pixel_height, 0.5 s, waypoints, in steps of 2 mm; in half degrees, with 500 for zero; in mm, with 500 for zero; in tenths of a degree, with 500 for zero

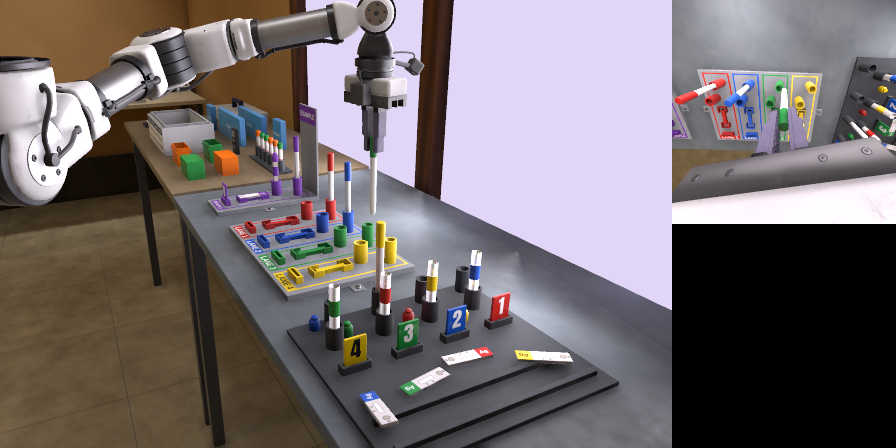R 67 222 963, 1 100 1, 66 0 -75, 13. Base. Camera 1239, 0 36 93, 100 1 0

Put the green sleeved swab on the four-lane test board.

R368151501500500500497
